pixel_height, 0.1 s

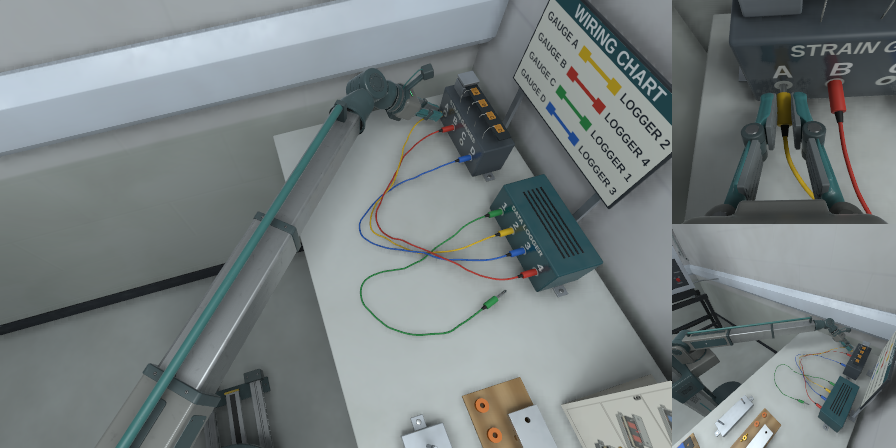R 225 750 713, 79 57 21, 26 0 -96, 12. Base. Camera 804, -3 89 46, 100 4 0

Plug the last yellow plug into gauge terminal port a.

R438110054500500499488 B500500500
